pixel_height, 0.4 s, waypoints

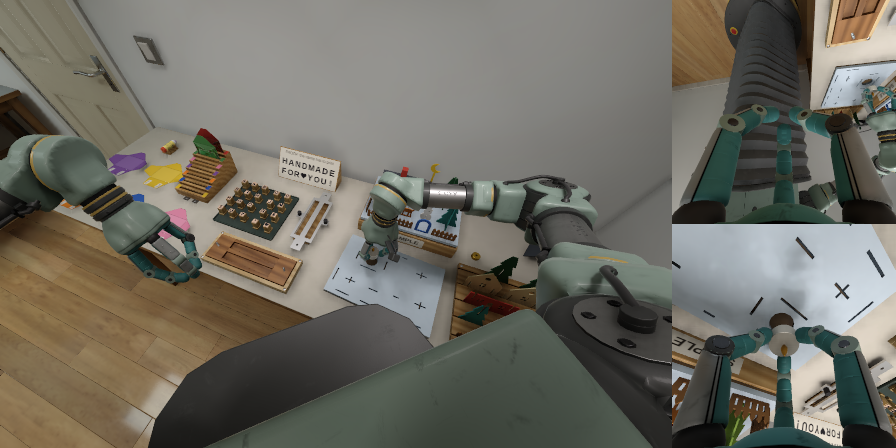R 108 618 382, -5 100 1, -96 -5 27, 30, tips 0 -23 147, 20 11 146, -20 12 146. L -276 427 220, 48 83 -28, 12 25 96, 14, tips 0 15 147, 13 -7 146, -13 -7 147. Base. Head -20 52. Camera 671, 0 79 61, 100 0 0

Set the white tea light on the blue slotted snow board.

R371254030501500500486t500511496i487492494m514492494 L189269244t500501500i500500500m500500500 B500500500
